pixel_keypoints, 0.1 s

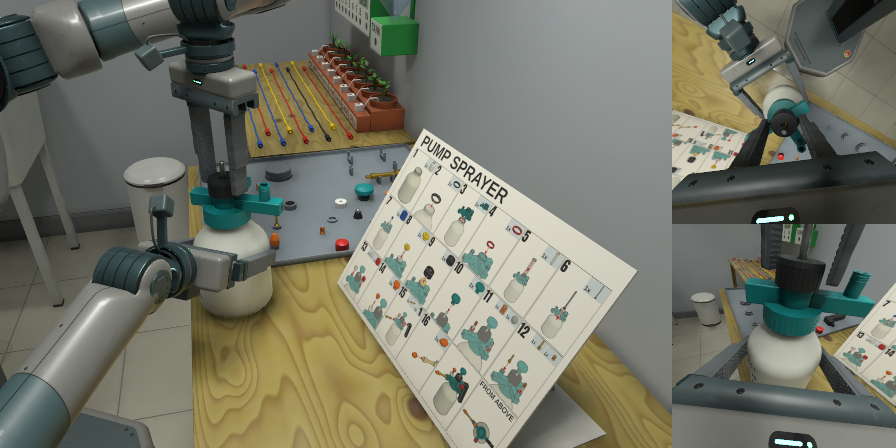R -166 43 905, 28 -9 96, 95 15 -26, 117. L -167 -66 836, 0 86 51, -77 -32 54, 57. Base. Camera 593, 0 -86 -51

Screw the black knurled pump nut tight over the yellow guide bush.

R358556500362529499433549502 L379315499372424492403440507 B500500500
